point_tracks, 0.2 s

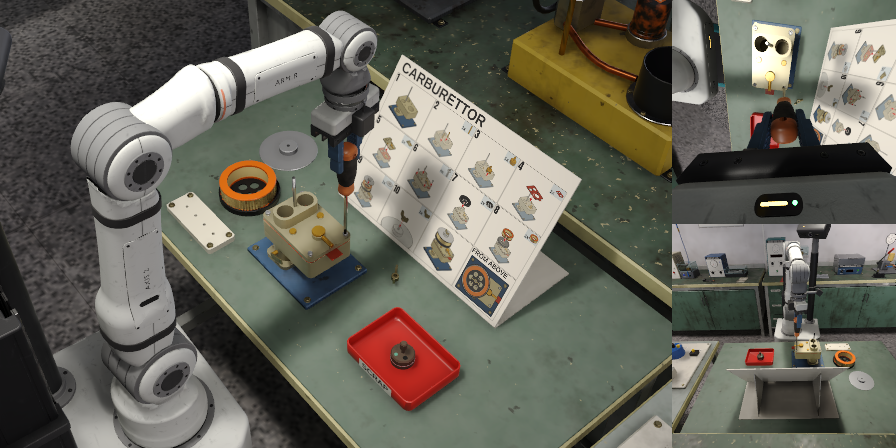R 14 -104 1480, 0 69 73, 64 -56 53, 31. Base. Camera 1292, 0 -68 -73
0: (344.7, 98.1, 1.393)
1: (333.9, 165.8, 1.466)
2: (354.1, 149.0, 1.493)
base: (0.000, 0.000, 0.000)

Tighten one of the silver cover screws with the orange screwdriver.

0: (345.7, 99.4, 1.395)
1: (338.9, 159.8, 1.480)
2: (350.6, 156.9, 1.485)
